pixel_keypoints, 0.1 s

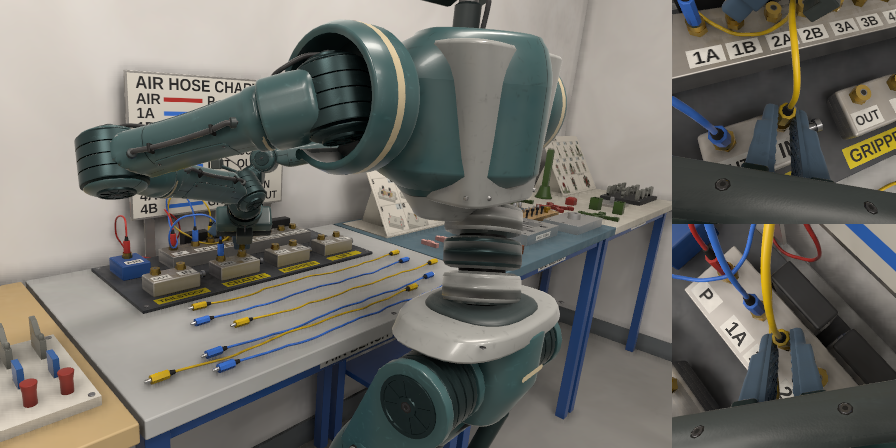R -294 12 1198, -60 80 8, -24 -27 93, 13. L -210 43 1108, -20 50 84, 97 -1 23, 13. Base. Camera 408, 6 -97 -25

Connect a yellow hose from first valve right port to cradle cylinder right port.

R407454503379516508379512498 L407495504410536501400536504 B500500500
